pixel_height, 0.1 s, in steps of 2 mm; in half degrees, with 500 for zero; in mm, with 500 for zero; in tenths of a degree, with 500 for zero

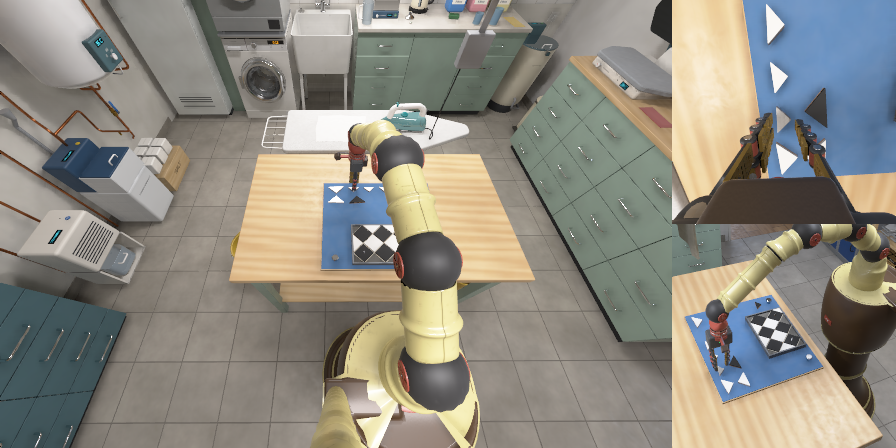R 89 865 739, 0 100 0, -3 0 -100, 35. Base. Camera 1808, 0 86 51, 100 0 0

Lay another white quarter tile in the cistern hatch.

R353183468 B500500500
